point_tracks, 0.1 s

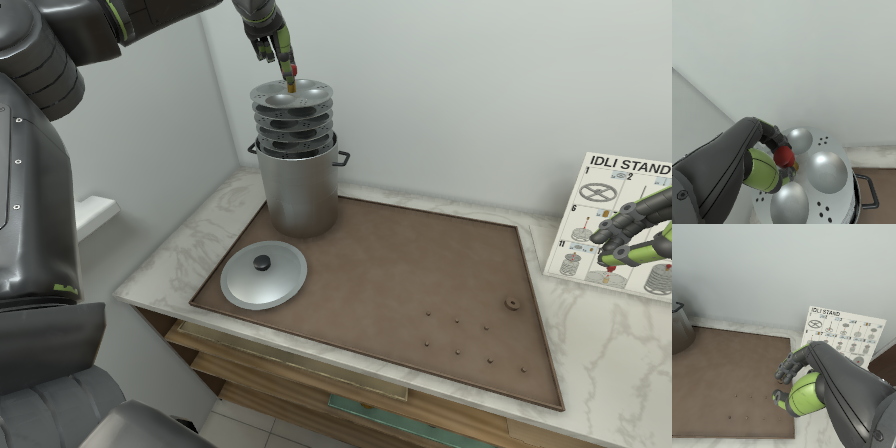R 310 27 318, -35 52 78, 55 -56 62, 14, tips 15 32 124, 24 61 125, 6 62 126, -10 40 66, -21 39 60. L -97 -313 591, 18 62 76, 17 74 -65, 16, tips 14 -32 124, 24 -67 125, 6 -59 126, -10 -43 56, -22 -42 51. Base. Camera 1440, 0 -73 -68
0: (779.4, 179.2, 0.224)
1: (611.6, 256.7, 0.307)
2: (610.0, 238.2, 0.328)
3: (0.015, 0.032, 0.124)
4: (0.024, 0.061, 0.125)
5: (0.006, 0.062, 0.126)
6: (-0.010, 0.040, 0.066)
7: (-0.021, 0.039, 0.060)
10: (267.5, 4.1, 0.500)
11: (289.1, 77.0, 0.580)
12: (287.9, 70.2, 0.603)
13: (0.014, -0.032, 0.124)
14: (0.024, -0.067, 0.125)
15: (0.006, -0.059, 0.126)
16: (-0.010, -0.043, 0.056)
17: (-0.022, -0.042, 0.051)
base: (0.000, 0.000, 0.000)

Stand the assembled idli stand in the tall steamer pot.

0: (780.7, 179.6, 0.223)
1: (612.0, 257.1, 0.307)
2: (610.4, 238.5, 0.328)
3: (0.015, 0.033, 0.124)
4: (0.024, 0.061, 0.126)
5: (0.006, 0.062, 0.125)
6: (-0.010, 0.041, 0.066)
10: (271.2, 33.5, 0.529)
11: (291.2, 97.5, 0.614)
12: (290.5, 93.2, 0.627)
13: (0.016, -0.048, 0.119)
14: (0.023, -0.060, 0.123)
15: (0.006, -0.051, 0.122)
17: (-0.021, -0.042, 0.051)
